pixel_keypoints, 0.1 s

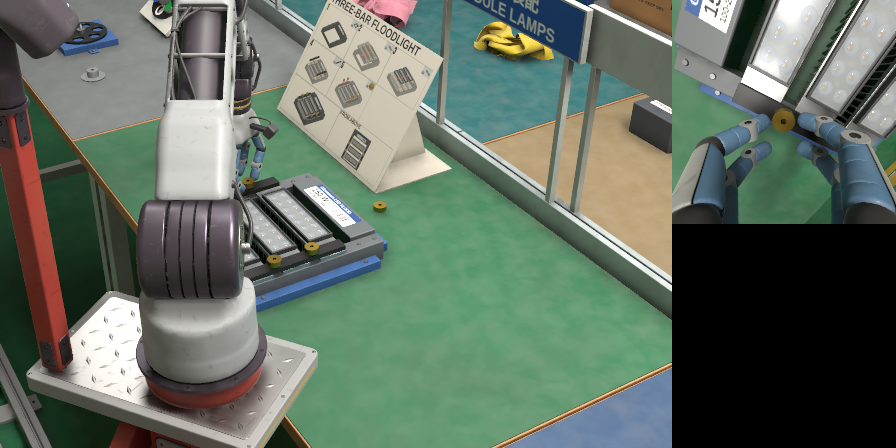R -186 -91 2009, 0 83 55, -49 48 -72, 30, tips 18 -23 146, 18 23 146, -18 23 147, -18 -23 146. Base. Camera 1128, 0 -83 -56

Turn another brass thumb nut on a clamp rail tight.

R399350498405424497399439500t500509500i500495500m500495500r500505500 B500500500
